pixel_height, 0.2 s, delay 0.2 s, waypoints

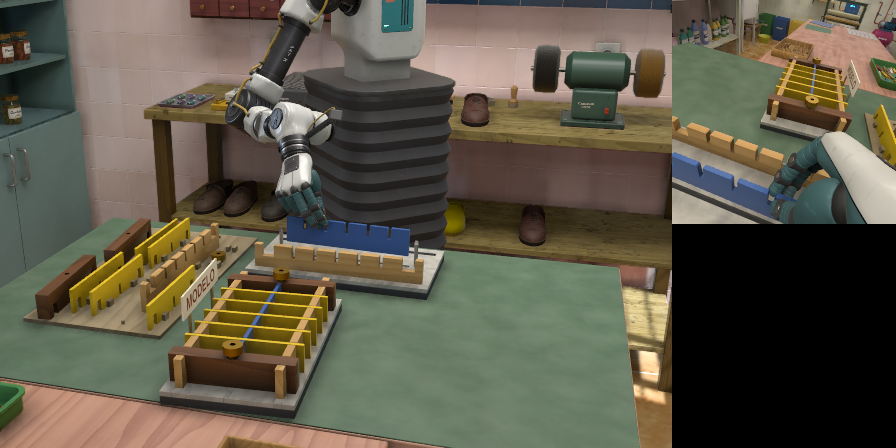R -27 542 1538, 42 90 -16, -29 -3 -96, 0, tips 14 41 124, 23 55 125, 7 56 125, -10 38 59, -21 40 53. Base. Camera 640, 0 34 94, 100 0 0

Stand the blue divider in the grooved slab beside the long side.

R318229077493498499500t506533483i497486494m497485491r500500500l500500500 B500500500
